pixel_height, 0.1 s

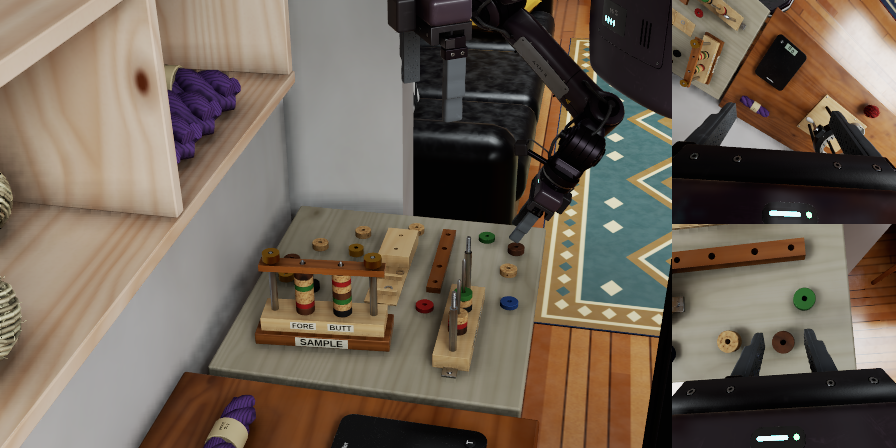R 311 962 1606, -48 87 12, 24 0 97, 46. L 89 428 1023, 0 100 0, 31 0 -95, 110. Base. Camera 1014, -2 50 86, 100 4 0

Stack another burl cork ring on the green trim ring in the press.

R517232042500500500500 L430089586500500500500 B500500500
